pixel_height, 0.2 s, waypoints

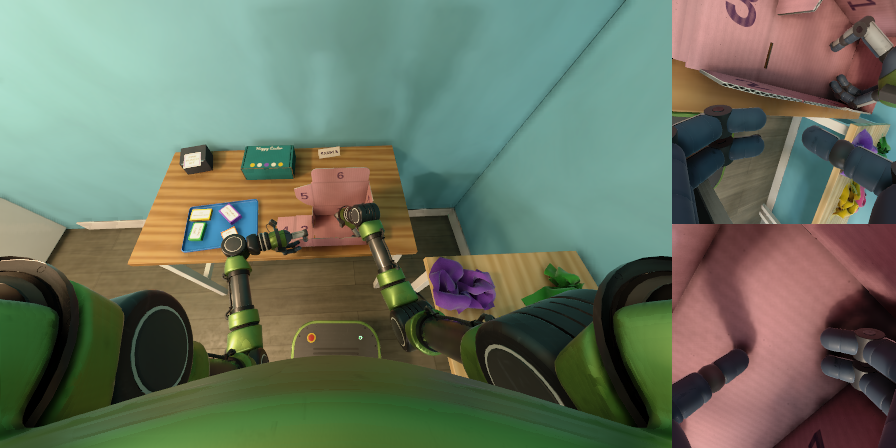R 54 841 442, 5 100 5, 72 0 -69, 53, tips 0 -35 133, 12 34 134, -12 35 134. L -120 760 348, 62 74 26, 71 -67 22, 26, tips 0 22 129, 12 -21 130, -12 -21 131. Base. Head 0 61. Camera 848, 0 87 49, 100 0 0

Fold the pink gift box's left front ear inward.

R348231000498500497520t500482504i500500500m500505501 L304241065497498492501t500500500i500500500m500500500 E499500
